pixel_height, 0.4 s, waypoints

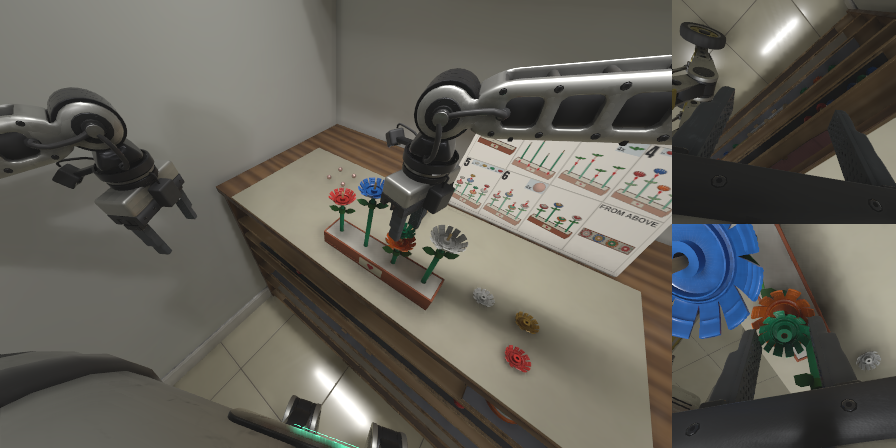R 126 305 271, 0 100 0, 82 0 57, 40. L -307 326 284, 0 100 0, 10 0 99, 78. Base. Camera 468, 0 74 68, 100 0 0

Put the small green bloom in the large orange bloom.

R403230153500500500495 L176229142 B500500500
